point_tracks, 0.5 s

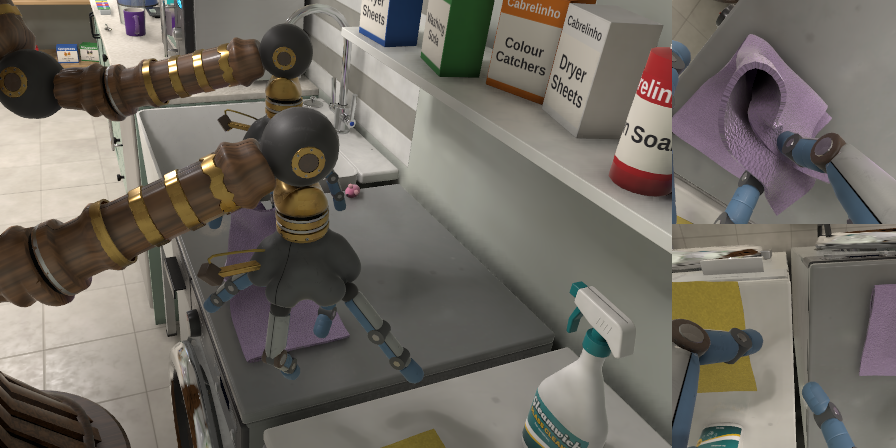R -37 157 782, 0 84 54, 43 -49 76, 61, tips 0 -41 179, 145 0 158, 0 40 179, -144 0 159. L -99 -22 1069, -8 86 51, -40 -50 77, 2, tips 0 3 178, 115 0 177, 0 -19 176, -116 0 177. Camera 1540, 8 -85 -51
0: (303.5, 270.5, 0.718)
1: (290.9, 365.7, 0.752)
2: (320.1, 325.5, 0.813)
3: (0.000, -0.041, 0.179)
4: (0.145, 0.000, 0.158)
5: (0.000, 0.040, 0.179)
6: (-0.144, 0.000, 0.159)
10: (281.4, 148.3, 1.008)
11: (276.9, 207.8, 1.078)
12: (281.0, 213.9, 1.061)
13: (0.000, 0.003, 0.178)
14: (0.115, 0.000, 0.177)
15: (0.000, -0.019, 0.176)
16: (-0.116, 0.000, 0.177)

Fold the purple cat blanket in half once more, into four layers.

0: (303.8, 270.6, 0.718)
1: (291.1, 365.8, 0.751)
2: (320.3, 325.7, 0.813)
6: (-0.146, 0.000, 0.157)
10: (297.7, 200.1, 0.970)
11: (292.5, 258.7, 1.039)
12: (296.5, 265.1, 1.023)
13: (0.000, -0.019, 0.162)
15: (0.000, 0.011, 0.157)
16: (-0.115, 0.000, 0.177)
